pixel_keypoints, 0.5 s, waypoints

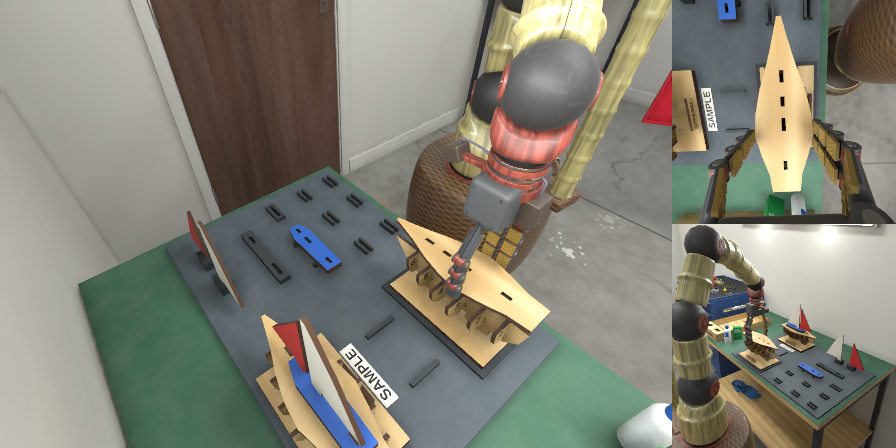R 207 69 538, 3 72 70, 78 -45 43, 88. Base. Camera 1361, -4 -73 -69

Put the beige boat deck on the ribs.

R659491516616603519656553509 B500500500
